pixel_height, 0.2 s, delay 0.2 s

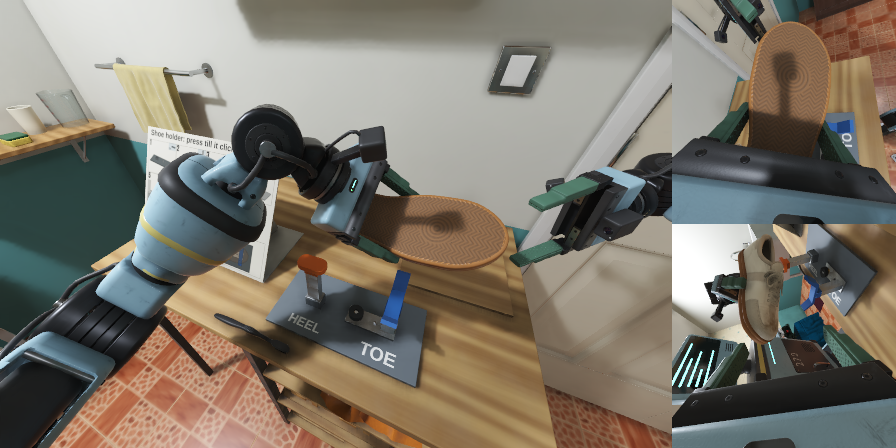R 281 229 255, -94 24 -25, 24 97 3, 105. L 93 222 265, 79 61 4, -39 55 -74, 88. Base. Camera 466, 0 64 77, 100 0 0

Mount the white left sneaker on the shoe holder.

R545242241525487480500 L381230237477492524490 B500500500
